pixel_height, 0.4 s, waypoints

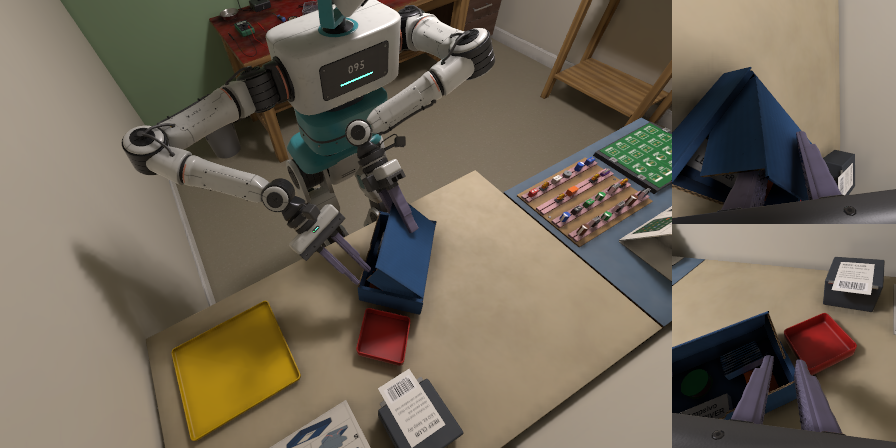R -19 706 371, 63 65 -42, -70 23 -68, 28. L 106 699 489, 41 66 -63, 39 -75 -53, 33. Base. Camera 824, -8 80 59, 99 10 0

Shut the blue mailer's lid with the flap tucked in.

R360280100481463517500 L406226123501500500499 B500500500
